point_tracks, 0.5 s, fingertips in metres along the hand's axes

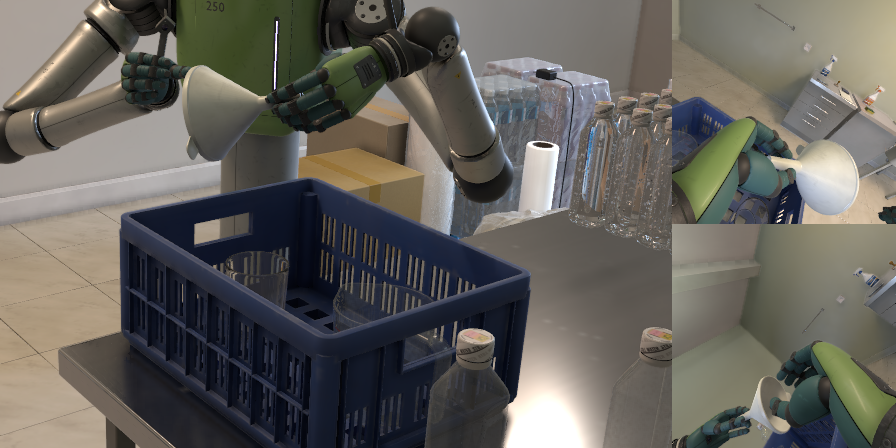R -235 -226 1526, 69 12 -71, -71 -9 -70, 24, tips 15 27 124, 21 66 125, 4 66 125, -13 68 121, -27 69 109. L -73 -167 1374, -88 30 36, 23 -39 89, 11, tips 15 -35 124, 21 -61 126, 4 -61 125, -13 -55 122, -28 -57 110. Camera 692, 6 -94 -35
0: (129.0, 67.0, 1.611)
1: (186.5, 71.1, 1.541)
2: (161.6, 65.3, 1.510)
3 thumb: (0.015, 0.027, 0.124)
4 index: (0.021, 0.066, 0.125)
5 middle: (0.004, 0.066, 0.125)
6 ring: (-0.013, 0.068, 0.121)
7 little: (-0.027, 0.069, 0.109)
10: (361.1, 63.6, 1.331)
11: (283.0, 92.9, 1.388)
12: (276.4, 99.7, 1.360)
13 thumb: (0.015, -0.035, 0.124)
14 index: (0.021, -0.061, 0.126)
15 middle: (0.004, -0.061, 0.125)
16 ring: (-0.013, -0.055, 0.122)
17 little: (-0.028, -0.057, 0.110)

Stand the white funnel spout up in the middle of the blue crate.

0: (128.0, 66.9, 1.612)
1: (185.5, 70.8, 1.542)
2: (160.5, 64.9, 1.511)
6 ring: (-0.012, 0.068, 0.121)
10: (354.9, 39.7, 1.313)
11: (291.3, 96.4, 1.373)
12: (286.3, 99.7, 1.355)
13 thumb: (0.017, -0.052, 0.118)
14 index: (0.020, -0.049, 0.121)
15 middle: (0.004, -0.055, 0.123)
17 little: (-0.027, -0.057, 0.110)
